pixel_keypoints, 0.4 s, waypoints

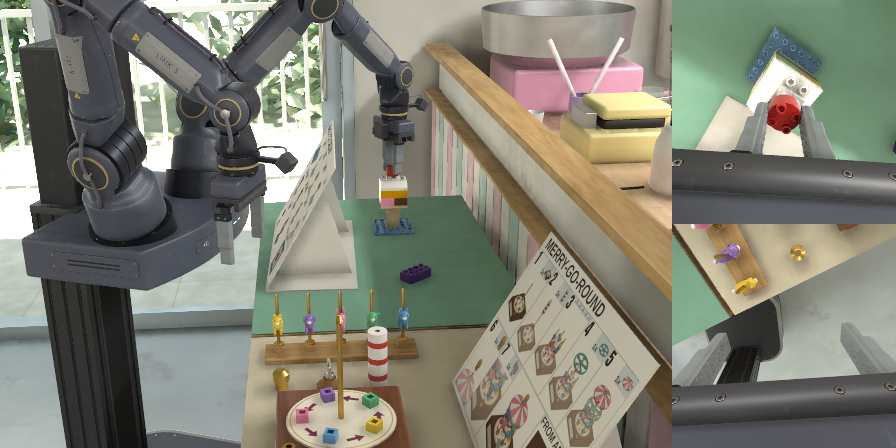R -150 31 1399, 2 94 34, -31 33 -89, 110. L 136 -137 2083, 0 95 32, 51 28 -81, 30. Base. Camera 747, -2 -94 -34

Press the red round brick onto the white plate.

R403420500422505500390548500 L556340500557415506552412494 B500500500
